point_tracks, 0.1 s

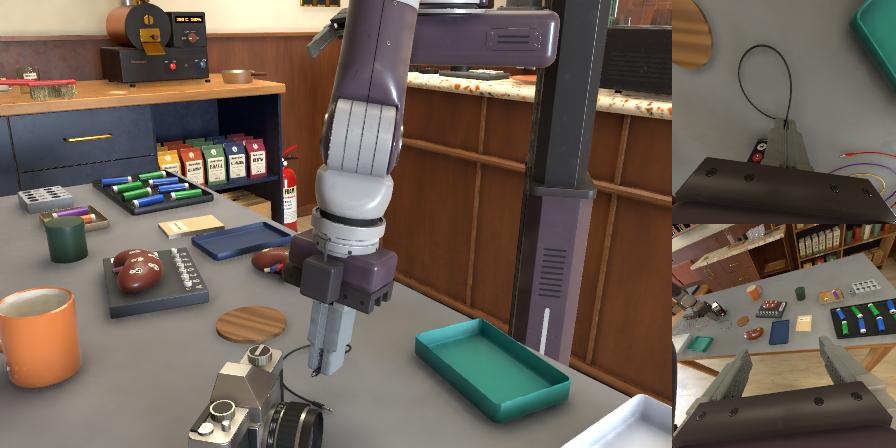R -10 -360 1214, -55 69 -47, -72 -11 69, 94. L -10 134 605, -15 94 30, 85 27 -45, 5. Camera 375, 0 -95 -33
0: (361.6, 14.9, 1.271)
1: (350.9, 43.1, 1.175)
2: (310.8, 48.5, 1.254)
10: (343.3, 245.0, 0.569)
11: (335.9, 360.1, 0.599)
12: (315.2, 351.0, 0.611)

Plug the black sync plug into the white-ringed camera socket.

0: (361.7, 14.9, 1.271)
1: (350.9, 43.1, 1.175)
2: (310.8, 48.5, 1.254)
10: (338.4, 246.3, 0.572)
11: (328.8, 358.6, 0.606)
12: (310.2, 352.7, 0.611)
